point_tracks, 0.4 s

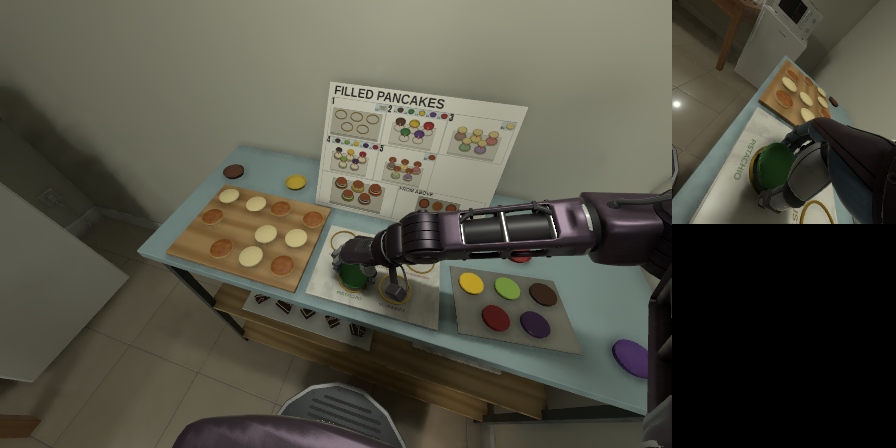R 37 106 522, 0 63 77, -88 -37 30, 59, tips 13 2 104, 18 75 105, 3 74 105, -10 70 102, -23 71 92. Base. Camera 506, 0 -63 -78
0: (356.7, 240.1, 0.430)
1: (370.2, 281.6, 0.511)
2: (336.0, 265.5, 0.534)
3: (0.013, 0.002, 0.104)
4: (0.018, 0.075, 0.105)
5: (0.003, 0.074, 0.105)
6: (-0.010, 0.070, 0.102)
7: (-0.023, 0.071, 0.092)
base: (0.000, 0.000, 0.000)

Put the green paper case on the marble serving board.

0: (356.8, 241.4, 0.432)
1: (366.5, 280.7, 0.516)
2: (339.5, 267.9, 0.535)
3: (0.013, 0.008, 0.105)
4: (0.018, 0.072, 0.105)
5: (0.003, 0.071, 0.105)
6: (-0.010, 0.070, 0.103)
7: (-0.023, 0.070, 0.092)
